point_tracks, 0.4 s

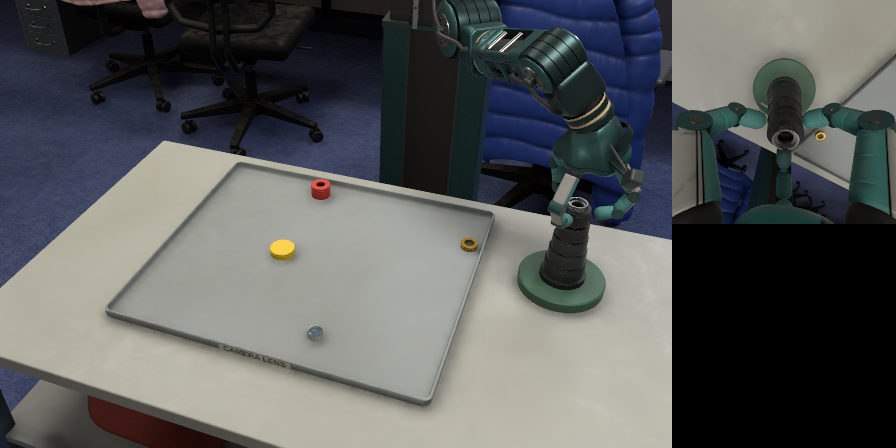R 345 -12 1042, 1 80 60, -97 -14 20, 46, tips 0 -31 136, 27 16 136, -27 16 136. Base. Camera 755, -1 -80 -60
0: (592.4, 142.5, 0.970)
1: (598.9, 217.9, 1.036)
2: (551.6, 211.5, 1.049)
3: (0.000, -0.031, 0.136)
4: (0.027, 0.016, 0.136)
5: (-0.027, 0.016, 0.136)
base: (0.000, 0.000, 0.000)

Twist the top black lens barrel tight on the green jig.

0: (592.7, 143.2, 0.968)
1: (589.4, 208.5, 1.053)
2: (562.5, 222.3, 1.028)
3: (0.000, -0.026, 0.136)
4: (0.023, 0.014, 0.136)
5: (-0.023, 0.014, 0.136)
